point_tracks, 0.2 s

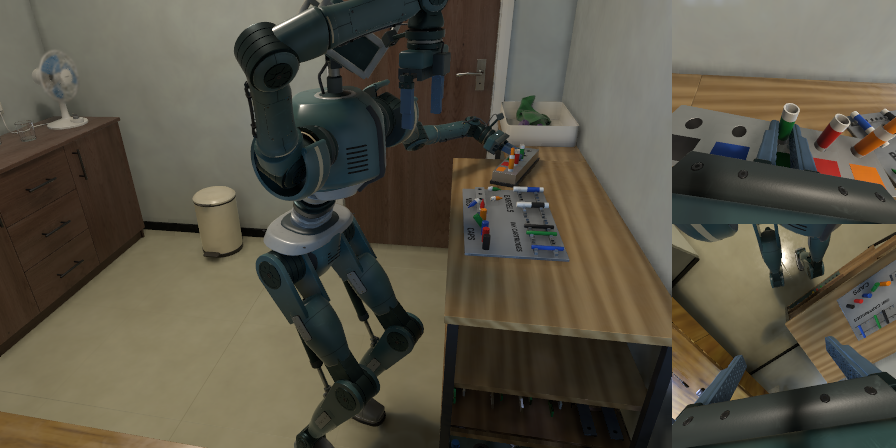R 165 -209 936, 5 89 45, 58 -40 71, 110. L 667 -251 1779, 77 55 -32, -58 39 -71, 16. Base. Camera 1486, -5 -89 -45
0: (423.5, 47.2, 0.881)
1: (405.4, 121.8, 0.889)
2: (436.1, 105.7, 0.982)
10: (490.0, 137.4, 1.818)
11: (517.2, 155.3, 1.766)
12: (520.3, 152.4, 1.792)
base: (0.000, 0.000, 0.000)

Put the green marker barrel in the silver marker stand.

0: (423.4, 47.2, 0.881)
1: (405.3, 121.9, 0.889)
2: (436.0, 105.7, 0.982)
10: (489.9, 137.4, 1.818)
11: (517.7, 154.7, 1.773)
12: (519.5, 153.1, 1.787)
